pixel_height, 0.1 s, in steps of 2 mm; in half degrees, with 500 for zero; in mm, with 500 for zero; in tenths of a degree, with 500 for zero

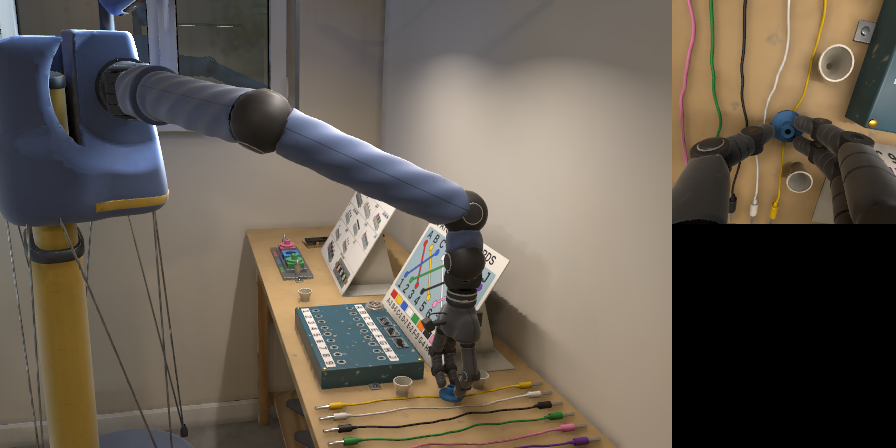R 257 666 1178, -1 100 0, -35 0 94, 24, tips 0 -24 177, 15 22 178, -15 23 178. Base. Camera 1566, 1 27 96, 100 -2 0

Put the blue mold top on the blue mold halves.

R453384448500500500501t500500500i500500500m500500500 B500500500
